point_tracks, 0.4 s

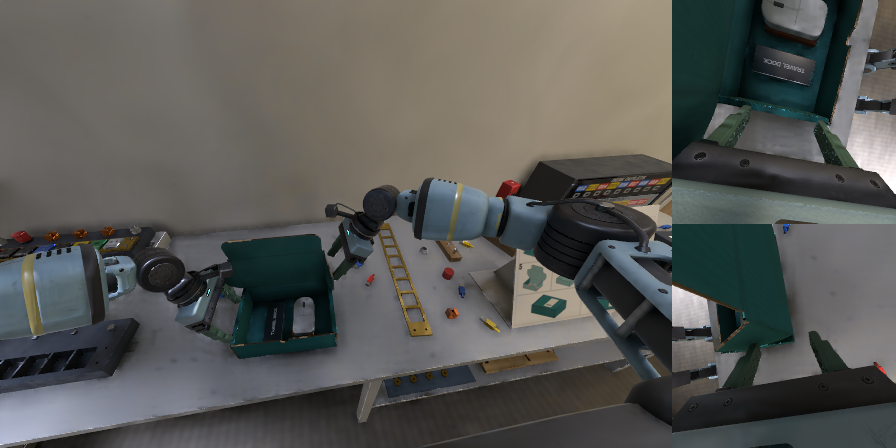R -4 102 580, -50 71 49, -14 -63 76, 68. L -256 228 547, 36 69 63, 11 63 -77, 89. Base. Camera 1387, 0 -77 -64
0: (359.1, 230.2, 0.521)
1: (335.8, 276.1, 0.547)
2: (331.2, 250.1, 0.614)
10: (193.1, 291.7, 0.472)
11: (224.2, 339.3, 0.505)
12: (235.3, 296.6, 0.588)
base: (0.000, 0.000, 0.000)

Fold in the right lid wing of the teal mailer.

0: (351.6, 237.5, 0.539)
1: (316.8, 273.2, 0.554)
2: (314.9, 254.2, 0.603)
10: (195.6, 294.7, 0.478)
11: (225.9, 341.9, 0.511)
12: (236.1, 299.2, 0.595)
